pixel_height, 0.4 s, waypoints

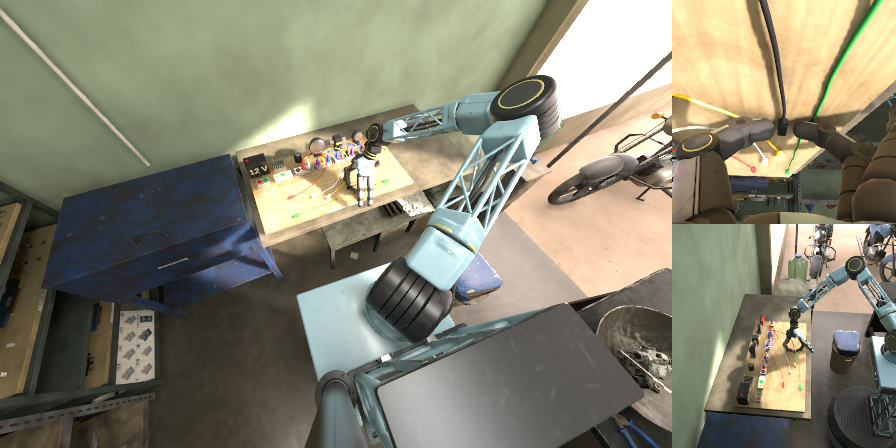R 67 828 698, -39 89 -22, 47 -1 -88, 21, tips 0 -23 158, 30 124 157, 0 21 160, -30 125 157. Camera 852, 0 86 51, 100 0 0

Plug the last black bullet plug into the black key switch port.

R349188018500501499496t500503500i500500500m500497499r500500500
